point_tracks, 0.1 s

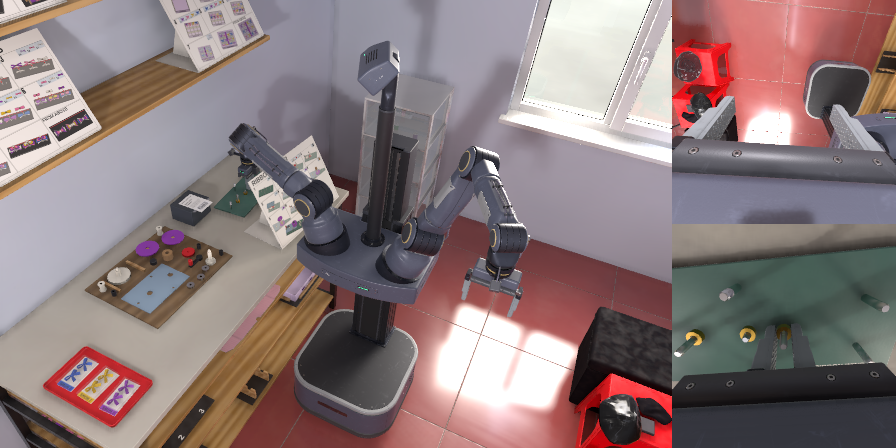R -380 -171 2384, -4 77 64, 38 -58 72, 16. L 392 204 1394, -4 77 64, -89 -32 32, 110. Base. Camera 1441, 4 -77 -64
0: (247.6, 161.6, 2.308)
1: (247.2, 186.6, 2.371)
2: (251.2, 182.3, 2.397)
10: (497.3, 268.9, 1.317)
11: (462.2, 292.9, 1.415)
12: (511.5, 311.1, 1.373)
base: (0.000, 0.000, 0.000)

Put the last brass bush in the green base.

0: (247.8, 162.3, 2.310)
1: (246.7, 187.8, 2.370)
2: (251.9, 182.4, 2.403)
10: (497.4, 269.0, 1.317)
11: (462.2, 292.9, 1.415)
12: (511.6, 311.2, 1.373)
